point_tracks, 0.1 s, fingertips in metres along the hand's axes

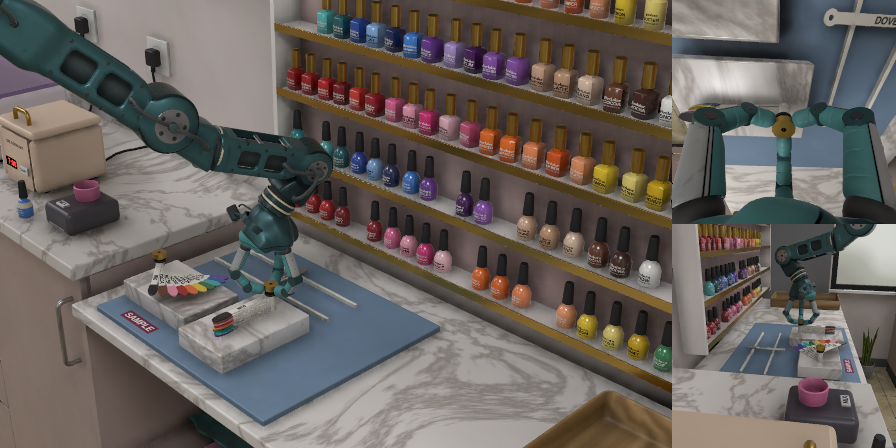R -111 115 1698, 0 90 43, 96 -12 24, 23, tips 0 -20 137, 17 10 137, -17 10 137. Base. Camera 1709, -1 -91 -43
0: (267.8, 227.3, 1.647)
1: (257.9, 292.0, 1.693)
2: (282.4, 288.6, 1.703)
3 thumb: (0.000, -0.020, 0.137)
4 index: (0.017, 0.010, 0.137)
5 middle: (-0.017, 0.010, 0.137)
base: (0.000, 0.000, 0.000)

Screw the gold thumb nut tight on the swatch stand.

0: (267.4, 227.1, 1.647)
1: (258.0, 290.2, 1.698)
2: (281.8, 290.4, 1.697)
3 thumb: (0.000, -0.020, 0.135)
4 index: (0.015, 0.008, 0.135)
5 middle: (-0.015, 0.009, 0.135)
